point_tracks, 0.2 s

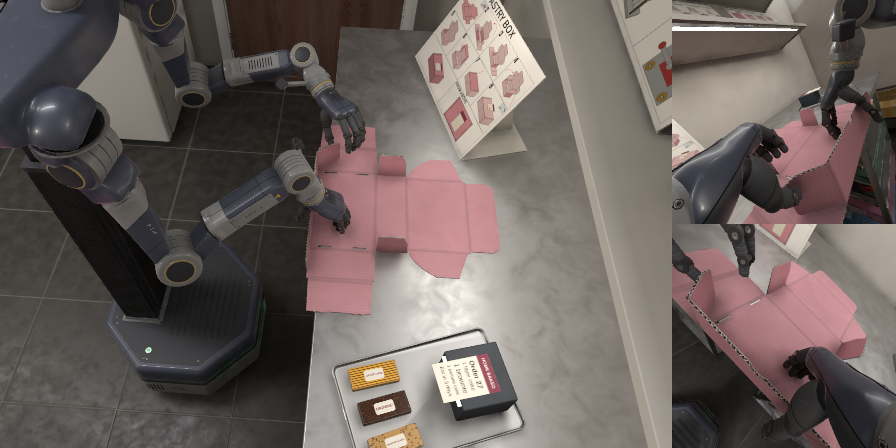R -42 -14 1331, -30 50 81, 94 1 34, 81, tips 15 -2 125, 21 98 125, 4 90 125, -12 94 122, -28 95 107. L 12 -197 1396, 15 90 41, -64 -23 73, 52, tips 16 -13 124, 21 -80 126, 4 -79 125, -13 -80 122, -28 -82 109. Base. Camera 1130, 2 -55 -83
0: (332.6, 189.8, 1.234)
1: (297.2, 217.0, 1.314)
2: (337.4, 217.5, 1.349)
3: (0.015, -0.002, 0.125)
4: (0.021, 0.098, 0.125)
5: (0.004, 0.090, 0.125)
6: (-0.012, 0.094, 0.122)
7: (-0.028, 0.095, 0.107)
10: (332.9, 97.0, 1.347)
11: (330.9, 142.8, 1.423)
12: (349.4, 146.4, 1.370)
13: (0.016, -0.013, 0.124)
14: (0.021, -0.080, 0.126)
15: (0.004, -0.079, 0.125)
16: (-0.013, -0.080, 0.122)
17: (-0.028, -0.082, 0.109)
base: (0.000, 0.000, 0.000)

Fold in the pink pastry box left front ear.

0: (332.6, 192.9, 1.244)
1: (294.8, 219.1, 1.319)
2: (336.0, 220.7, 1.359)
3: (0.015, -0.003, 0.125)
4: (0.021, 0.096, 0.126)
5: (0.004, 0.099, 0.126)
6: (-0.012, 0.097, 0.122)
7: (-0.028, 0.097, 0.106)
10: (336.8, 102.0, 1.338)
11: (335.0, 147.9, 1.413)
12: (353.4, 151.6, 1.361)
13: (0.015, -0.014, 0.125)
16: (-0.012, -0.080, 0.122)
17: (-0.028, -0.083, 0.109)
